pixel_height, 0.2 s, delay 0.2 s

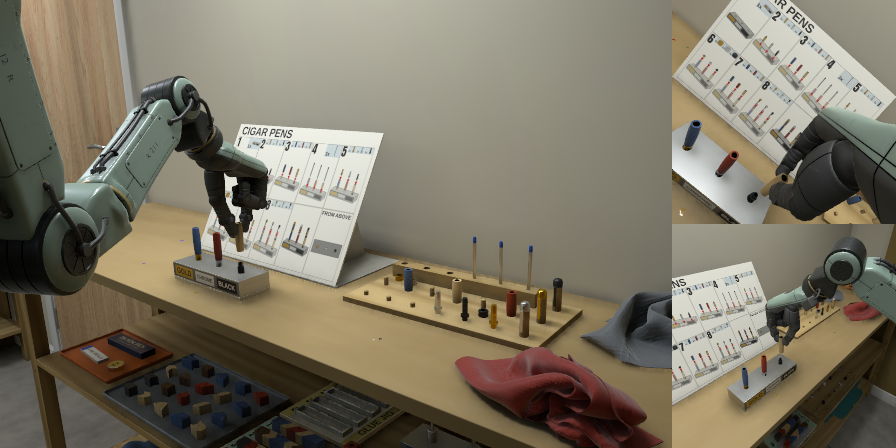R -185 287 1102, 3 100 3, 61 -4 79, 0, tips 19 43 148, 22 70 150, 8 54 76, -13 51 67. Camera 414, -1 26 97, 100 4 0

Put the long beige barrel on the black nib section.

R237227123500500500499t502512496i502487496m500500500r500500500
